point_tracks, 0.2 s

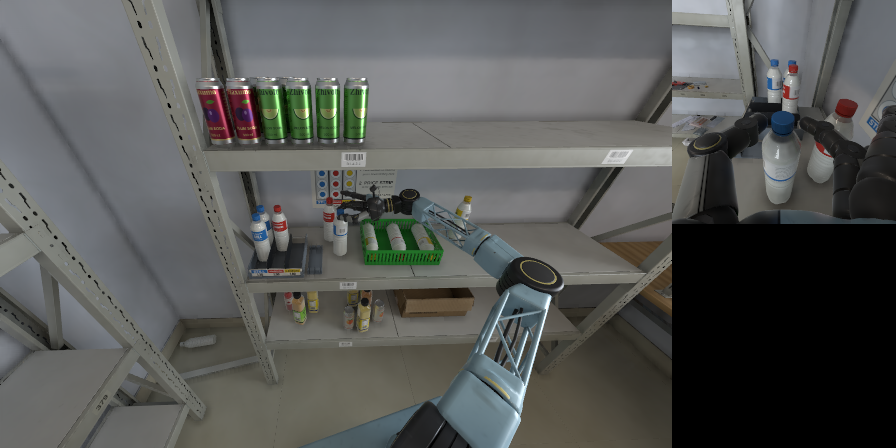R 27 -48 966, -98 15 8, -2 -56 83, 43, tips 0 -35 176, 30 124 157, 0 32 178, -30 123 159. Base. Head -15 34. Camera 1650, 0 -83 -56
0: (369.9, 207.0, 0.956)
1: (341.7, 215.5, 0.940)
2: (341.1, 207.7, 0.992)
3: (0.000, -0.035, 0.176)
4: (0.030, 0.124, 0.157)
5: (0.000, 0.032, 0.178)
6: (-0.030, 0.123, 0.159)
base: (0.000, 0.000, 0.000)
head: (-0.270, 0.595)

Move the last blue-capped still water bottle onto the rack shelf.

0: (370.4, 209.6, 0.937)
1: (340.6, 215.4, 0.939)
2: (342.5, 208.0, 0.989)
3: (0.000, -0.033, 0.175)
4: (0.030, 0.124, 0.158)
5: (0.000, 0.028, 0.177)
6: (-0.030, 0.124, 0.157)
